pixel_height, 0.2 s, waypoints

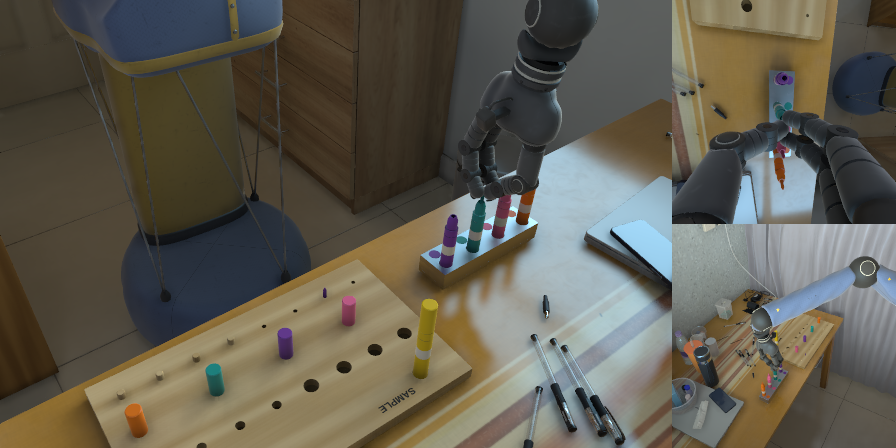R 221 540 737, -14 99 9, -56 -15 82, 0, tips 0 -5 174, 15 7 177, -15 5 176. Base. Camera 686, 0 64 77, 100 0 0

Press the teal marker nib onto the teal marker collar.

R488186145500500500500t500512494i500489495m500492496
